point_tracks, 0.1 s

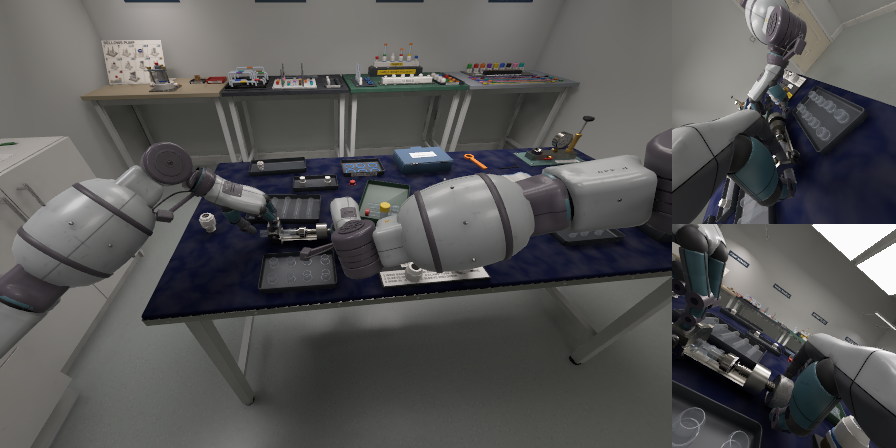R 14 15 711, -1 36 93, -3 -93 36, 31, tips 22 23 153, 22 92 155, 9 56 79. L -195 11 681, 11 55 83, -99 12 6, 17, tips 21 -32 153, 23 -84 154, 9 -55 93. Base. Head -1 40. Camera 506, 0 -77 -64
0: (341.7, 210.9, 0.599)
1: (340.5, 237.3, 0.702)
2: (339.9, 219.9, 0.720)
3: (0.022, 0.023, 0.153)
4: (0.022, 0.092, 0.155)
5: (0.009, 0.056, 0.079)
10: (241.5, 198.0, 0.582)
11: (253.3, 227.9, 0.682)
12: (267.3, 226.2, 0.680)
13: (0.021, -0.032, 0.153)
14: (0.023, -0.084, 0.154)
15: (0.009, -0.055, 0.093)
base: (0.000, 0.000, 0.000)
head: (-0.023, 0.703)

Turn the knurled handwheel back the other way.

0: (341.6, 212.5, 0.606)
1: (340.5, 238.5, 0.709)
2: (339.9, 220.8, 0.727)
5: (0.009, 0.055, 0.079)
10: (244.9, 204.2, 0.597)
11: (254.7, 233.0, 0.696)
12: (267.5, 231.9, 0.695)
13: (0.021, -0.031, 0.153)
14: (0.025, -0.080, 0.154)
head: (-0.026, 0.704)
